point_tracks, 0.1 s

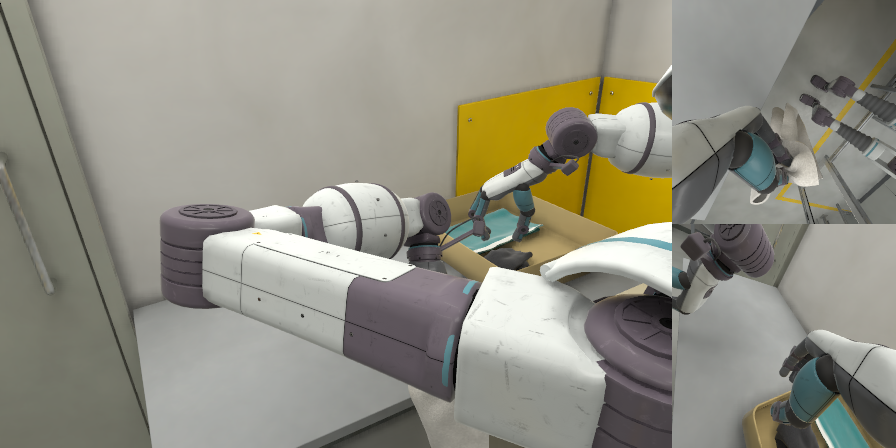R 368 19 1087, 8 90 43, -93 -8 35, 46, tips 21 25 153, 30 91 155, 6 91 154. L 187 218 824, -3 65 -76, -9 -76 -64, 0, tips 12 -42 153, 29 -59 153, 5 -66 156. Base. Camera 704, -8 -90 -44
0: (504.0, 180.9, 1.036)
1: (516.1, 232.7, 1.076)
2: (485.1, 230.2, 1.099)
3: (0.021, 0.025, 0.153)
4: (0.030, 0.091, 0.155)
5: (0.006, 0.091, 0.154)
10: (436.8, 298.0, 0.915)
11: (446.3, 348.8, 0.817)
12: (445.7, 355.9, 0.830)
13: (0.012, -0.042, 0.153)
14: (0.029, -0.059, 0.153)
15: (0.005, -0.066, 0.156)
base: (0.000, 0.000, 0.000)

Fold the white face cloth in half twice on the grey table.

0: (504.1, 180.9, 1.036)
1: (516.2, 232.7, 1.076)
2: (485.2, 230.2, 1.099)
10: (436.7, 297.9, 0.915)
11: (446.1, 348.8, 0.817)
12: (445.5, 355.8, 0.830)
13: (0.025, -0.079, 0.139)
14: (0.028, -0.039, 0.144)
15: (0.007, -0.051, 0.148)
